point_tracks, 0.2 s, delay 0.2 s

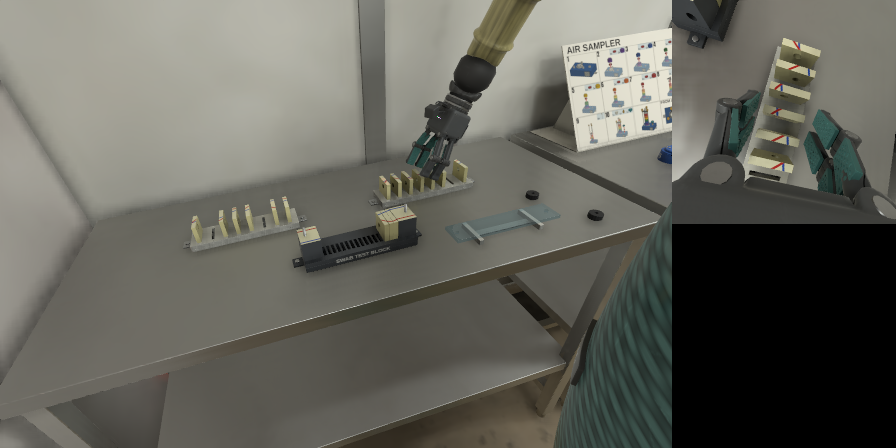R 220 -145 844, -38 82 42, -26 -53 81, 66. Base. Camera 457, -10 -82 -57
0: (447.5, 119.5, 0.793)
1: (431.0, 172.1, 0.809)
2: (414.9, 158.6, 0.879)
base: (0.000, 0.000, 0.000)

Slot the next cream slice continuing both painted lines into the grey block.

0: (447.3, 119.4, 0.793)
1: (425.5, 167.5, 0.831)
2: (419.4, 162.4, 0.857)
